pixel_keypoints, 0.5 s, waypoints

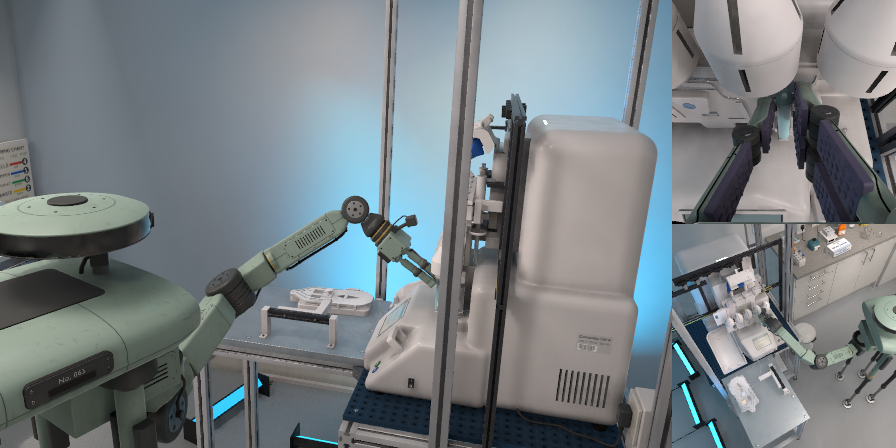R 235 124 1421, 77 64 -4, -27 26 -93, 15. Base. Camera 785, 2 -96 -28

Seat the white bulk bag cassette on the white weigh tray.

R552527502591570504589579499
